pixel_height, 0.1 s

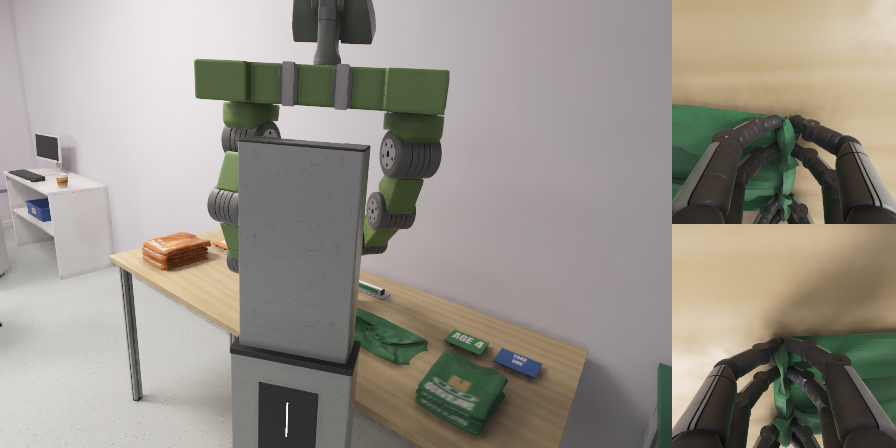R 41 715 1384, 6 99 -9, 75 -10 -66, 3, tips 19 -11 148, 18 9 148, -18 9 148, -18 -10 149. L -46 716 1284, 10 99 -4, -74 11 67, 8, tips 19 14 146, 18 -10 146, -18 -11 147, -18 13 147. Base. Camera 733, 2 29 96, 100 -6 0

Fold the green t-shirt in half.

R334299014499500500497t500506499i500495499m500497498r500503498 L310311014500500500493t500496500i500504500m500505500r500494499 B500500500
